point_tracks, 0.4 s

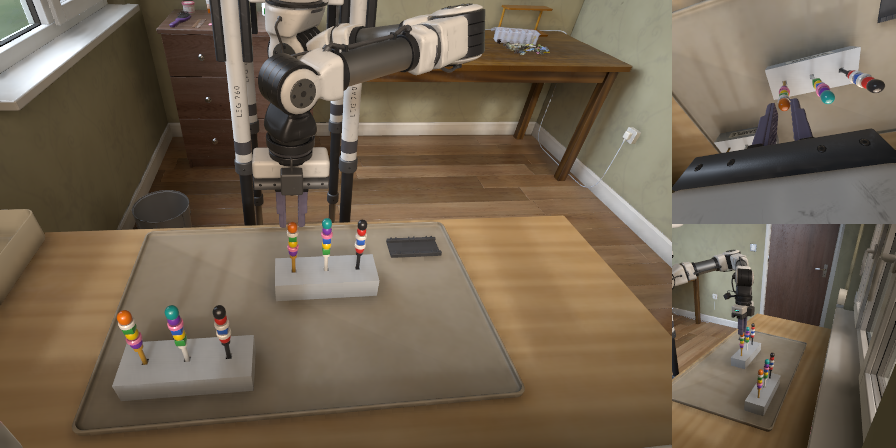R -73 -9 661, -5 77 63, 99 -3 12, 19. Base. Camera 1366, 5 -77 -63
0: (289.9, 153.5, 0.585)
1: (279.2, 217.7, 0.659)
2: (303.0, 217.0, 0.663)
base: (0.000, 0.000, 0.000)

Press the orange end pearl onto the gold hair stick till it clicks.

0: (288.6, 106.7, 0.552)
1: (264.6, 180.0, 0.623)
2: (315.2, 179.1, 0.632)
